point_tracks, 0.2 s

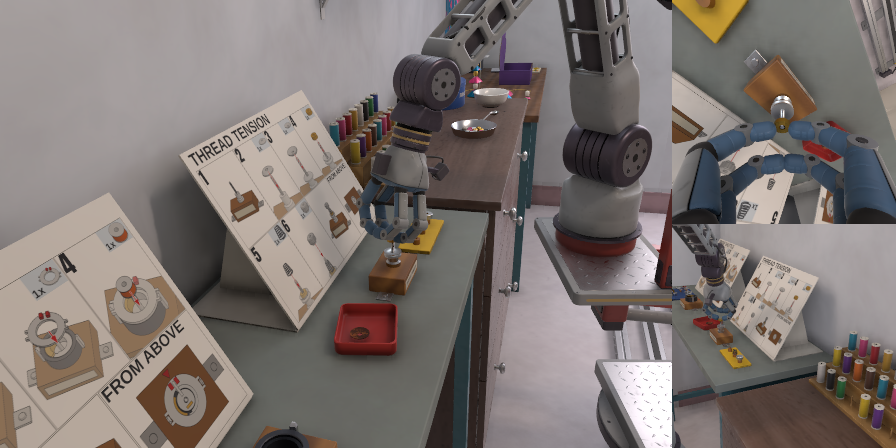R 75 24 903, -24 94 23, 52 32 -79, 11, tips 19 -15 131, 18 13 131, -18 6 128, -18 -7 128. Base. Camera 484, -7 -91 -41
0: (402.1, 165.5, 0.875)
1: (376.6, 234.8, 0.915)
2: (388.2, 241.6, 0.890)
3: (0.019, -0.015, 0.131)
4: (0.018, 0.013, 0.131)
5: (-0.018, 0.006, 0.128)
6: (-0.018, -0.007, 0.128)
base: (0.000, 0.000, 0.000)

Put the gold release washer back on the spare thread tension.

0: (402.2, 169.1, 0.878)
1: (378.7, 239.4, 0.913)
2: (386.1, 243.7, 0.897)
3: (0.019, -0.008, 0.128)
4: (0.018, 0.003, 0.127)
5: (-0.018, 0.003, 0.127)
6: (-0.018, -0.003, 0.127)
